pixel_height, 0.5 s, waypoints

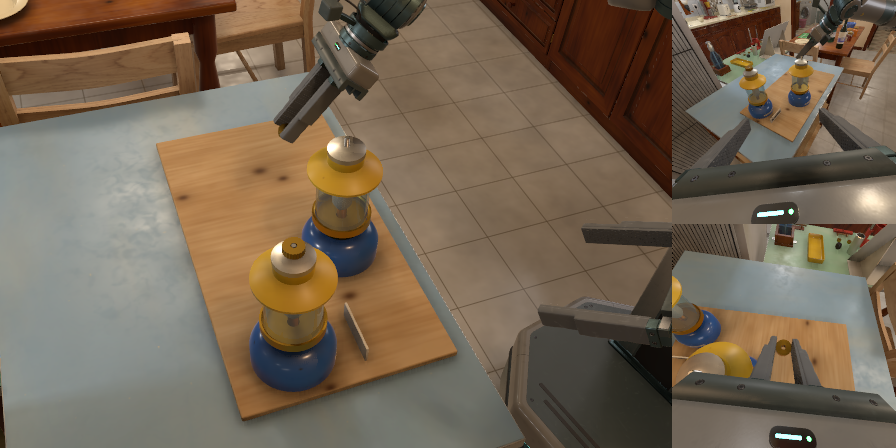R -44 716 884, -60 77 -21, -33 0 95, 27. L 304 626 527, -71 51 49, 53 -7 84, 128. Camera 929, 3 73 69, 100 -5 0

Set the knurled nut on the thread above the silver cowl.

R351105293500488499492 L573272303500500500500
